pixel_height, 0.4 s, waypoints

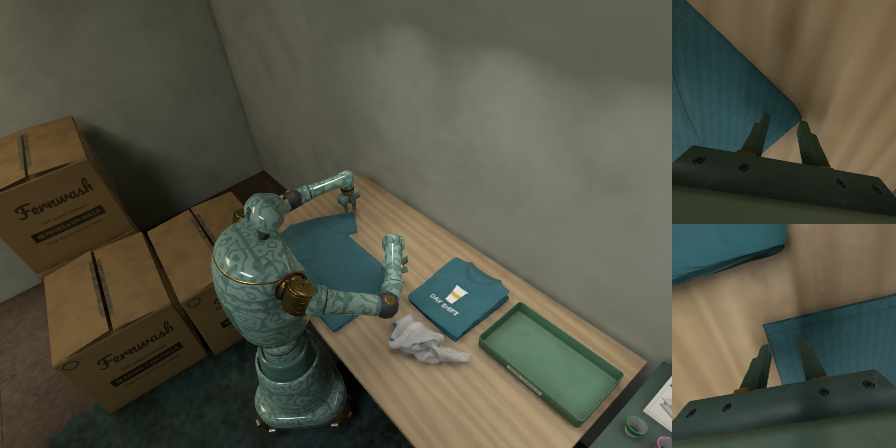R 58 1393 1150, -1 100 0, -81 -1 -58, 37. L -126 1393 1626, -2 100 0, 82 1 58, 39. Base. Camera 1428, -10 67 74, 99 14 0

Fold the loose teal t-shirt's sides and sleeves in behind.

R393279018 L349213016500500500500 B500500500
